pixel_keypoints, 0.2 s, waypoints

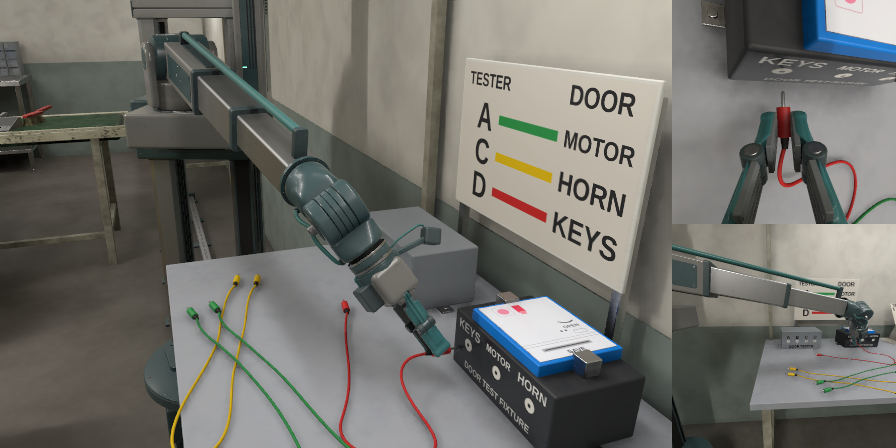R 137 166 780, 60 80 8, 27 -11 -96, 11. Base. Camera 487, 0 -94 -35

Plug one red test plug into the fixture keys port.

R551572502597672495604674509 B500500500
